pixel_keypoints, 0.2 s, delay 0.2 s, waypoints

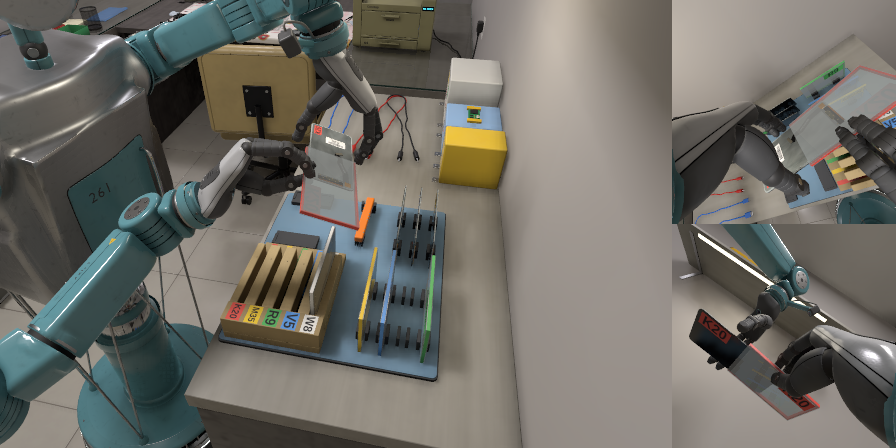R -42 -66 614, 98 12 16, 19 -78 -60, 1, tips 17 40 123, 23 57 124, 5 56 124. L -8 -117 679, -36 71 60, -93 -26 -25, 82, tips 12 2 125, 21 -95 126, 4 -96 125. Base. Camera 586, 0 -76 -65

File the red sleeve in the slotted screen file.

R377408499467433497469418501t502517493i499491497m500491496 L525258537464351534523380532t500501500i500500500m500500500 B500500500
